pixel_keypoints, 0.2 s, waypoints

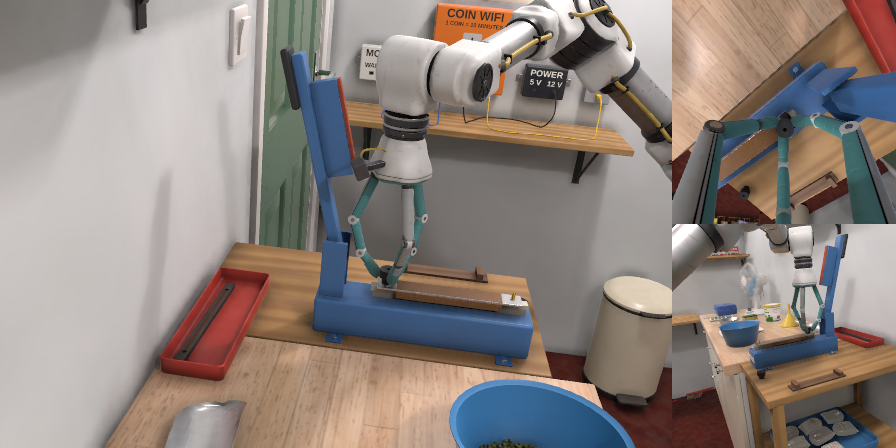R 76 69 1017, -7 92 38, -23 -39 89, 19, tips 0 -15 199, 14 9 199, -14 7 199. Camera 545, 8 -92 -39

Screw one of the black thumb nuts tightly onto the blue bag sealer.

R560452501551576507550564495t500507498i490496497m511497497
